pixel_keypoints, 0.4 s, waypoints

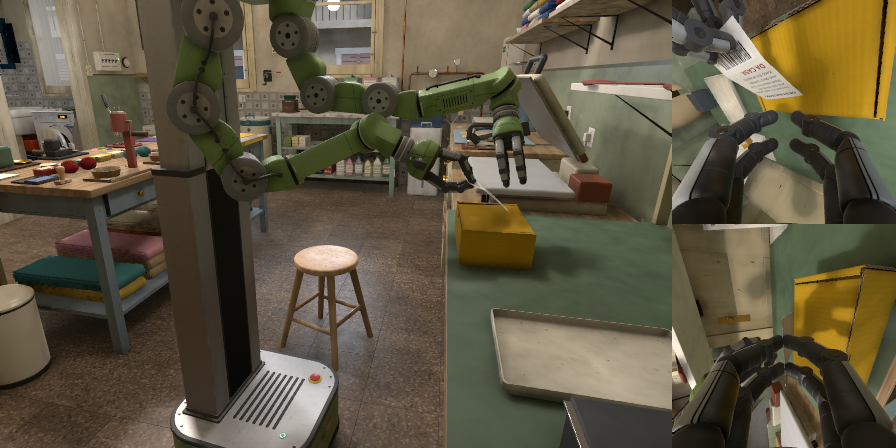R 305 -100 977, 90 44 -4, -40 84 37, 0, tips 18 -6 146, 18 5 146, -18 6 146, -18 -5 146. L 417 -108 995, -1 95 -30, 48 27 84, 13, tips 19 14 147, 18 -15 146, -18 -14 147, -18 15 146. Base. Camera 1218, 0 -94 -33

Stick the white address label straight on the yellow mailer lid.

R585402499634430499630441499t500513493i500487494m500486493r500516491 L670363500677435497675428503t500500500i500500500m500500500r500500501 B500500500
